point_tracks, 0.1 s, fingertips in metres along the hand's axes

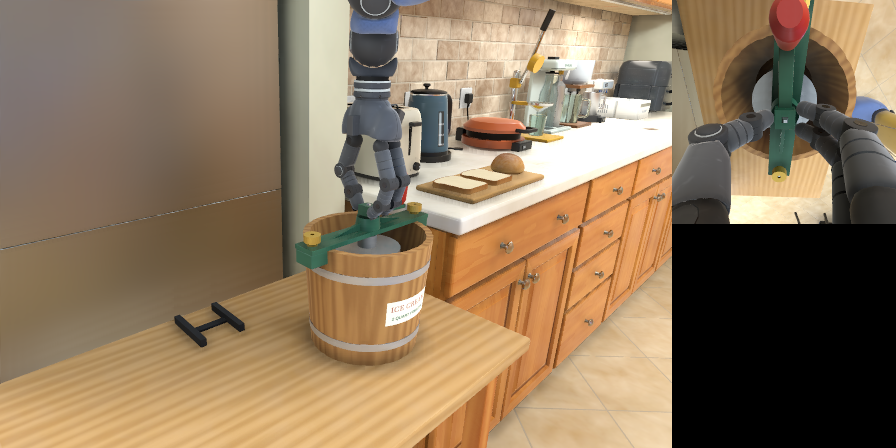R 56 -37 848, -1 94 33, 69 25 -68, 27, tips 0 -25 176, 15 25 178, -15 26 178. Base. Camera 513, 2 -94 -34
0: (369.5, 132.4, 0.809)
1: (357.2, 198.7, 0.865)
2: (377.3, 204.7, 0.832)
3 thumb: (0.000, -0.025, 0.176)
4 index: (0.015, 0.025, 0.178)
5 middle: (-0.015, 0.026, 0.178)
base: (0.000, 0.000, 0.000)

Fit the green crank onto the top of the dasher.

0: (370.3, 124.6, 0.805)
1: (353.4, 190.5, 0.868)
2: (382.9, 198.8, 0.821)
3 thumb: (0.000, -0.037, 0.176)
4 index: (0.015, 0.035, 0.178)
5 middle: (-0.015, 0.036, 0.178)
